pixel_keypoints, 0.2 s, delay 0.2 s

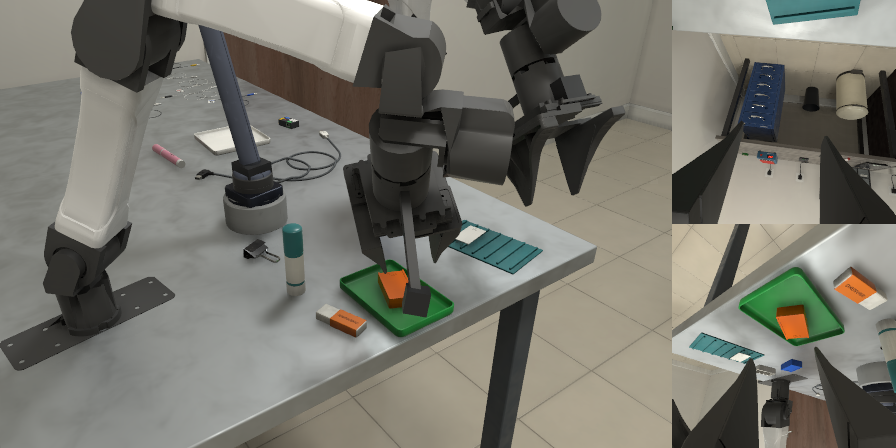R 83 40 642, 9 45 89, -98 21 0, 55. L 269 -41 718, 27 95 -15, 92 -20 34, 72. Camera 440, -2 -88 -48

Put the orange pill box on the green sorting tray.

R570461428615534429547558441 L681319500739440500682460500
